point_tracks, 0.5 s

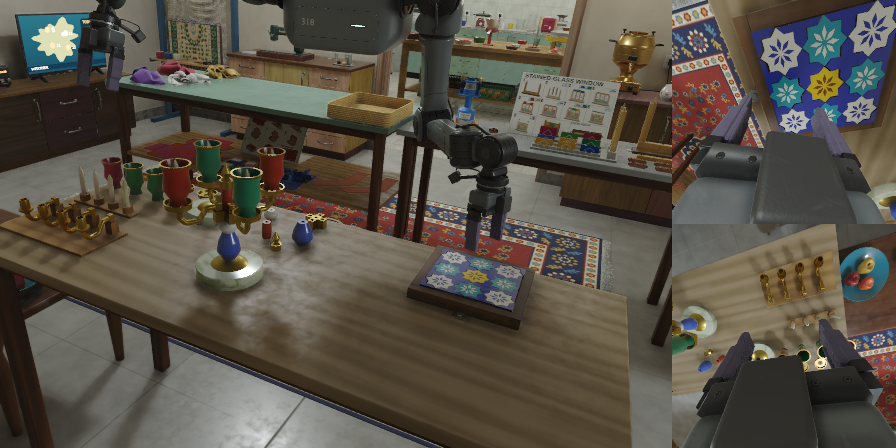R -561 -332 1229, -19 97 14, -86 -23 45, 94. L 339 35 1194, -2 92 38, -75 24 -62, 87. Base. Camera 605, 6 -91 -42
0: (102.9, 29.7, 1.212)
1: (113.0, 84.6, 1.203)
2: (81.1, 79.3, 1.255)
10: (489.9, 188.7, 1.148)
11: (469.3, 244.7, 1.161)
12: (496.2, 232.6, 1.227)
base: (0.000, 0.000, 0.000)

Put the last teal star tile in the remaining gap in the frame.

0: (103.1, 29.6, 1.212)
1: (113.1, 84.5, 1.204)
2: (81.3, 79.2, 1.255)
10: (476.3, 153.4, 1.219)
11: (460.8, 208.1, 1.221)
12: (488.4, 197.8, 1.290)
